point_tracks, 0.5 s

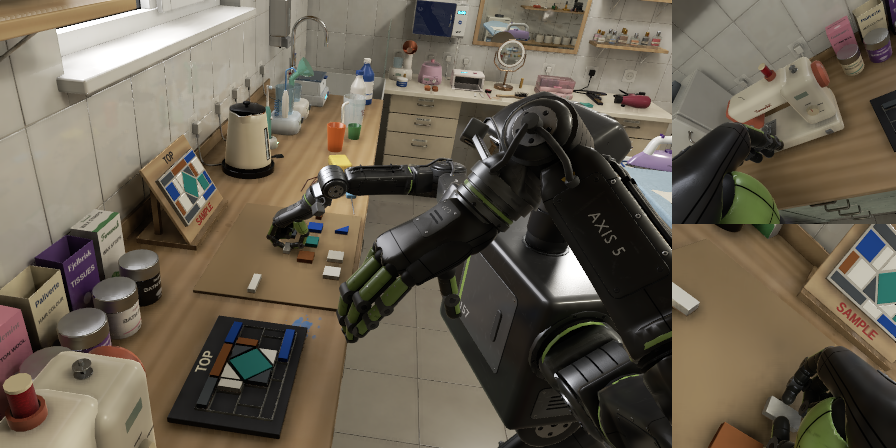R -126 64 1335, -7 87 48, -99 -12 7, 5, tips 18 32 106, 18 60 108, 7 43 67, -10 41 60, -21 39 55. L 70 94 546, -7 87 48, 98 -3 20, 96, tips 15 12 123, 21 -106 124, 4 -106 125, -13 -107 122, -28 -104 102. Base. Camera 725, 7 -87 -48
0: (287.3, 206.4, 1.277)
1: (290.9, 248.2, 1.334)
2: (281.5, 247.1, 1.336)
3: (0.018, 0.032, 0.106)
4: (0.018, 0.060, 0.108)
5: (0.007, 0.043, 0.067)
6: (-0.010, 0.041, 0.060)
7: (-0.021, 0.039, 0.055)
10: (417.5, 211.2, 0.488)
11: (451.8, 307.8, 0.558)
12: (347.4, 315.3, 0.534)
13: (0.015, 0.012, 0.123)
14: (0.021, -0.106, 0.124)
15: (0.004, -0.106, 0.125)
16: (-0.013, -0.107, 0.122)
17: (-0.028, -0.104, 0.102)
base: (0.000, 0.000, 0.000)

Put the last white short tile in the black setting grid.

0: (284.6, 206.8, 1.212)
1: (286.8, 250.6, 1.269)
2: (278.8, 249.5, 1.271)
3: (0.019, 0.041, 0.102)
4: (0.020, 0.050, 0.103)
5: (0.007, 0.045, 0.063)
6: (-0.010, 0.042, 0.057)
7: (-0.022, 0.042, 0.051)
10: (417.6, 211.1, 0.488)
11: (451.9, 307.7, 0.558)
12: (347.4, 315.3, 0.534)
